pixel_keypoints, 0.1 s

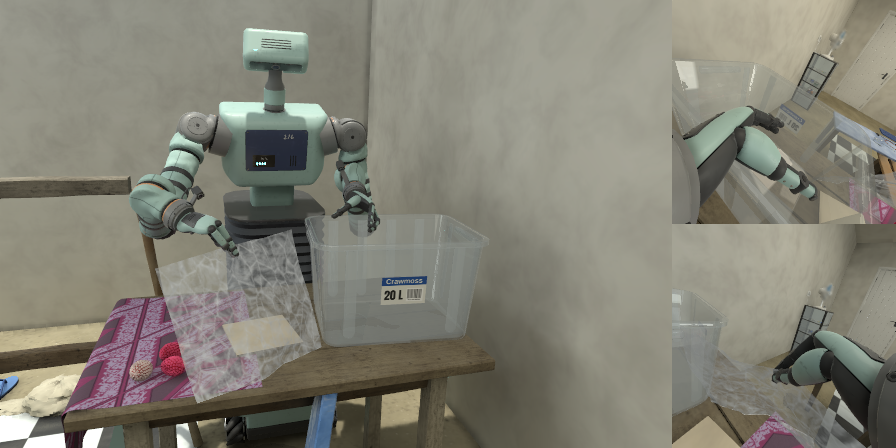R -205 55 898, 60 74 31, 55 -11 -83, 0, tips 11 36 105, 14 44 106, 5 38 53. L 42 -8 1133, -47 61 -64, -88 -27 39, 81, tips 13 10 103, 18 -89 104, 3 -89 105. Camera 1109, 2 -97 -24

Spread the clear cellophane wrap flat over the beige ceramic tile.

R357474546392545530396544530t503513495i503486495m500500500 L535453500498486500534502500
